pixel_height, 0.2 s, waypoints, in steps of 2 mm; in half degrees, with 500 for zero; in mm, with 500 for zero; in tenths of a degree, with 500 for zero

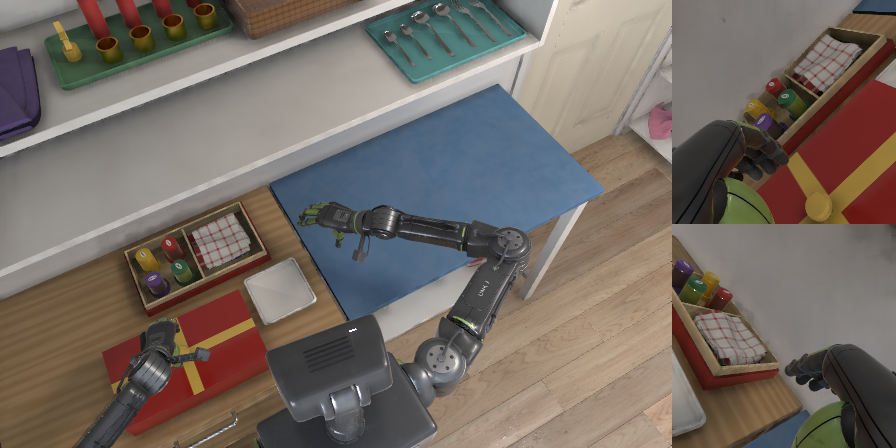R -89 1262 785, -39 91 18, -83 -42 37, 96, tips 15 -12 123, 21 106 124, 4 106 125, -13 107 122, -28 104 102. L -420 1233 460, -3 99 10, 27 10 -96, 69, tips 15 -5 124, 21 -89 125, 4 -89 126, -12 -89 122, -28 -90 109. Base. Camera 2206, -3 84 54, 100 4 0

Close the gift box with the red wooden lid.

R319232472t500500500i500500500m500500500r500500500l500500500 L177346477497500499490t500496500i500506500m500504500r500504500l500505501 B500500500
